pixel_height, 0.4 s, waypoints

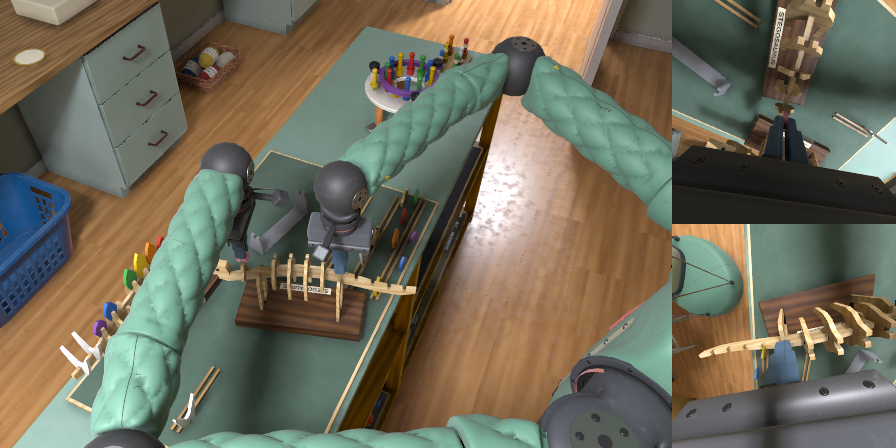R 9 888 710, 0 100 0, -99 0 15, 0. L -181 874 739, 0 100 0, -14 0 -99, 5. Camera 1069, 0 73 68, 100 0 0

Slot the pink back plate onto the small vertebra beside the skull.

R339267174500500500500 L241253182500500501495
